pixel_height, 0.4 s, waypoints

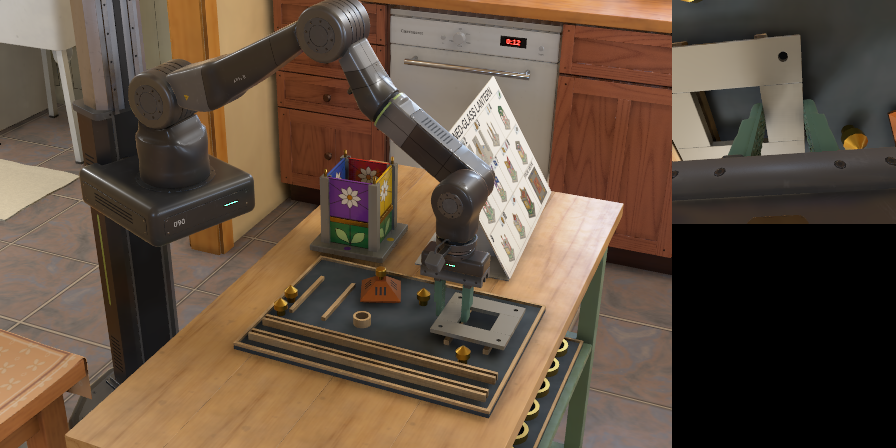R 193 925 1458, 0 100 0, -90 -1 43, 36. Base. Camera 958, -1 46 89, 100 1 0

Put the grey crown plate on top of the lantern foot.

R425269099500500500490 B500500500
